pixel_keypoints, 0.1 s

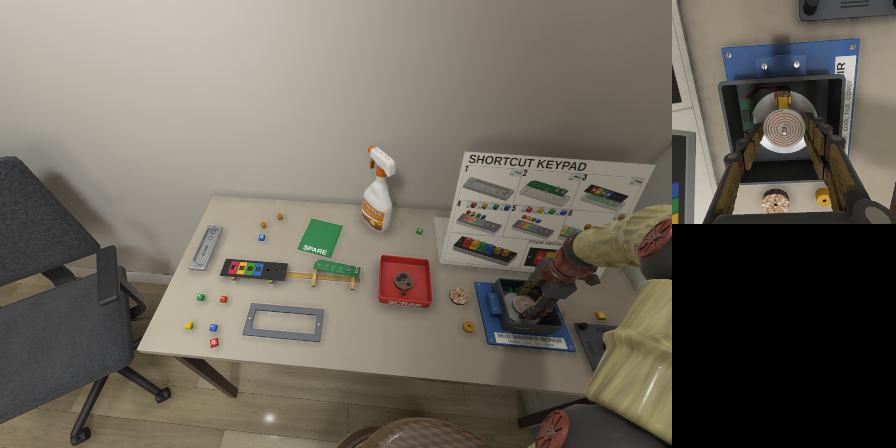R 557 232 882, 1 63 77, -11 77 -63, 59. Base. Camera 878, 0 -64 -77

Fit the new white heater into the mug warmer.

R709588505684601501691635508 B500500500
